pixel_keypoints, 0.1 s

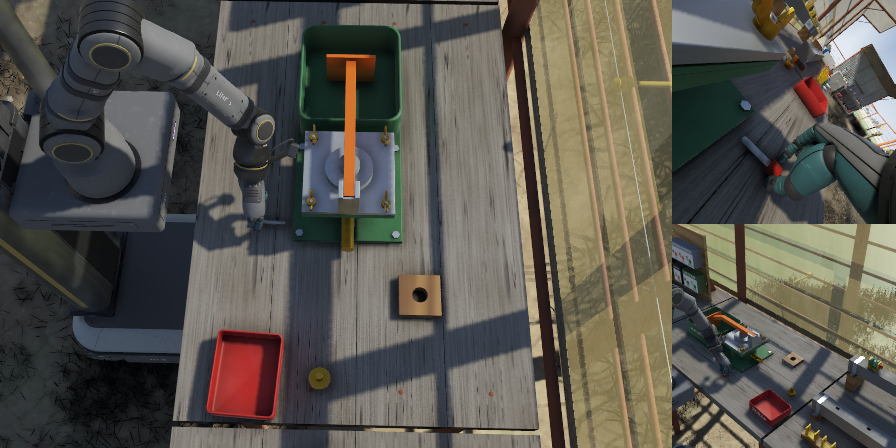R -159 -8 1312, -10 38 92, -2 92 -39, 12, tips 12 23 105, 13 56 105, 5 38 53. Base. Camera 1224, 0 -39 -92

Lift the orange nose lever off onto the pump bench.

R418444480420471483418497481t500498500i500502500m500498506 B500500500
